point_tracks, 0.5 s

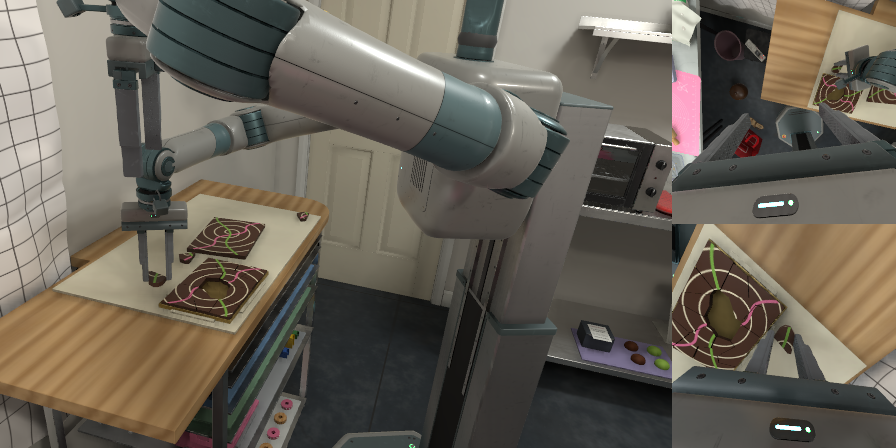R -398 111 1084, -11 91 40, -94 3 -33, 37. L -286 -104 725, -10 91 40, -14 -41 90, 128. Base. Camera 634, 10 -91 -40
0: (154.4, 223.9, 1.036)
1: (169.8, 272.1, 1.094)
2: (142.7, 273.7, 1.075)
10: (137.8, 69.3, 0.678)
11: (153.0, 140.2, 0.792)
12: (131.3, 168.2, 0.659)
base: (0.000, 0.000, 0.000)

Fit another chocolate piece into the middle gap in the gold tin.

0: (210.6, 231.1, 1.048)
1: (222.0, 276.8, 1.111)
2: (199.5, 281.8, 1.082)
10: (138.2, 69.2, 0.678)
11: (153.2, 140.1, 0.793)
12: (131.6, 168.0, 0.659)
